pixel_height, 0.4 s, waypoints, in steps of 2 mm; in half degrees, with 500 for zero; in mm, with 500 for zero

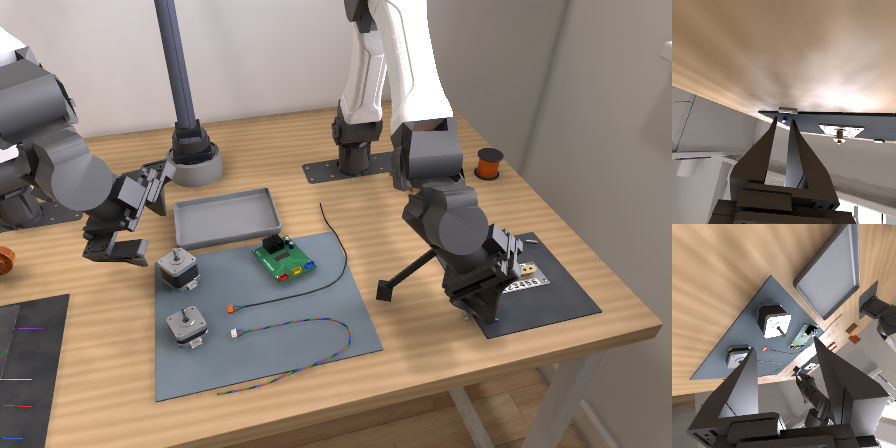R -256 465 537, 53 81 27, 19 -42 89, 75. L 208 546 472, 70 68 -22, 30 0 95, 18. Camera 1362, 0 64 77, 100 0 0

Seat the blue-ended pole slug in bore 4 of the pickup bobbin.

R148235449 L487312408499500500482
